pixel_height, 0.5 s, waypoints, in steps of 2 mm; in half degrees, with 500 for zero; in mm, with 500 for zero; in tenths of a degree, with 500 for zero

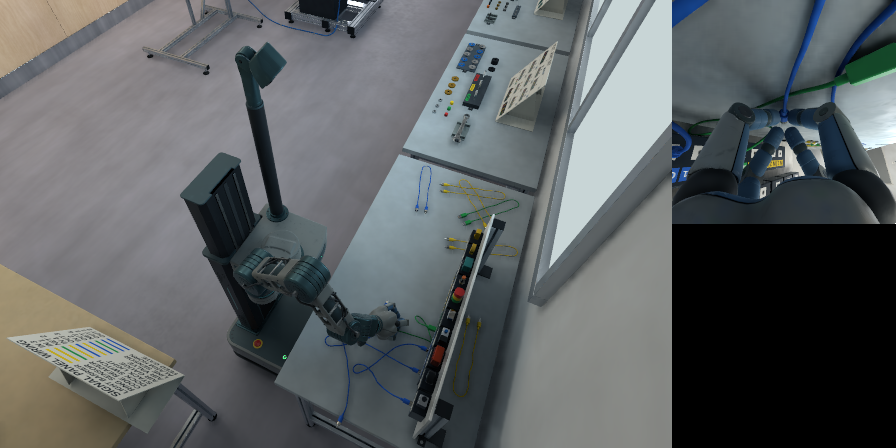R 205 1353 567, 56 73 39, 2 -48 88, 14, tips 0 -19 157, 19 0 157, 0 14 154, -13 0 154. Base. Camera 1385, -1 81 59, 100 1 0

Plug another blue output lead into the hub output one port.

R403316037505532490501t500502499i496500499m500503502r497500502 B500500500
